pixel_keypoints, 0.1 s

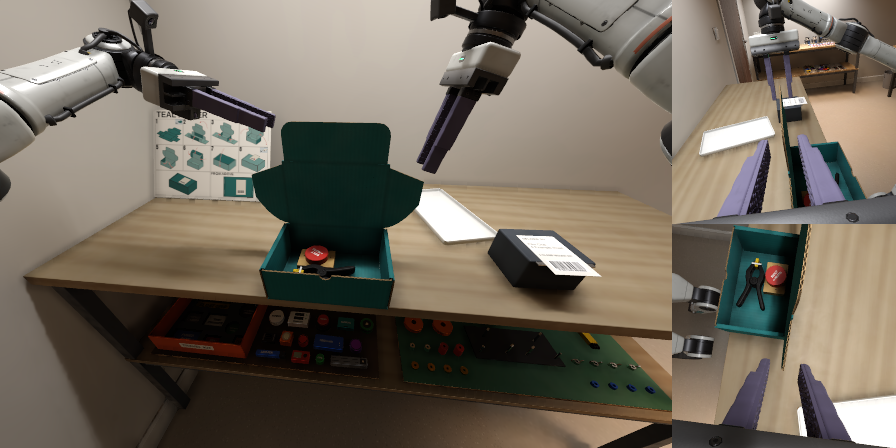R 169 -115 413, -26 80 53, 10 -53 84, 36. L -131 -186 405, 93 34 10, -10 52 -85, 35. Base. Head 4 34. Camera 365, 0 -83 -55

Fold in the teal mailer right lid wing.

R623308520590421521584408509 L369310504 B500500500
